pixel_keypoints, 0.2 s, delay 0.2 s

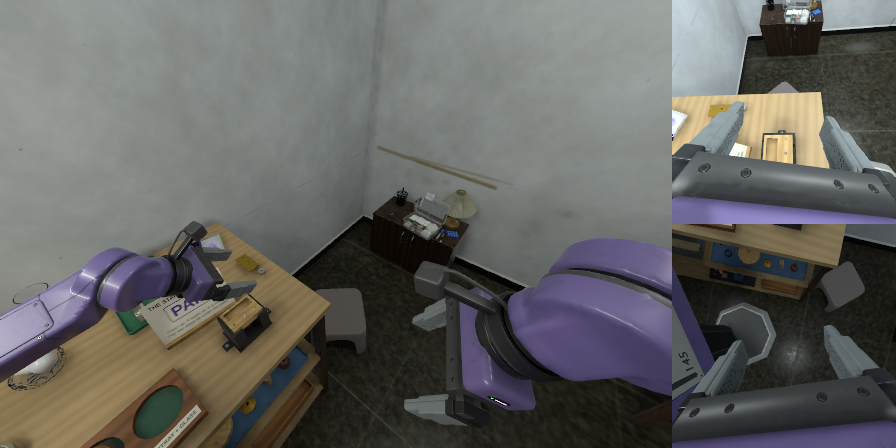R 113 177 311, -34 58 74, 31 -67 67, 94. L -222 103 536, 43 11 90, 69 60 -40, 94. Base. Head 6 38. Camera 672, 0 -79 -62

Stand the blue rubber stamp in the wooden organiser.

R663671500581781500587640500 L345575496413596496386543496 B532500491
